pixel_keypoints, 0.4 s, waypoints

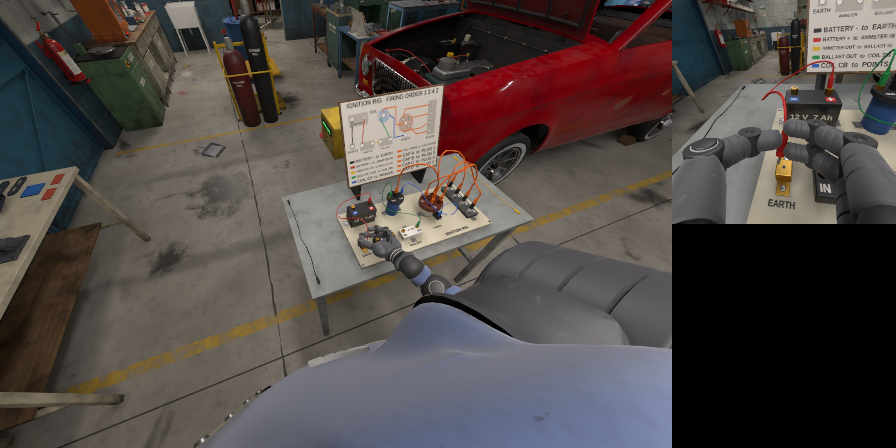R 133 35 944, -43 -41 80, 90 -27 35, 1, tips 0 -14 159, 15 8 161, -15 11 160. Base. Camera 1722, 0 -62 -79

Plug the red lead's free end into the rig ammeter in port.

R559533537541502511543501506t500516490i500486492m500486492 B500500500
